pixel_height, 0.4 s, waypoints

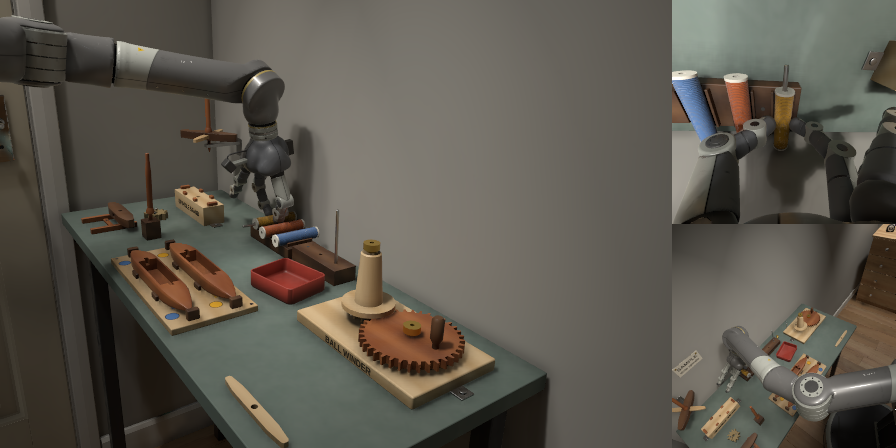R -126 397 1183, 8 98 15, -60 -7 80, 17, tips 0 -23 176, 30 125 157, 0 18 178, -30 125 157. Camera 454, 1 34 94, 100 -3 0

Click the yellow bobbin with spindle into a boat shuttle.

R271209063500500500483t500507498i500494505m500493497r500496503
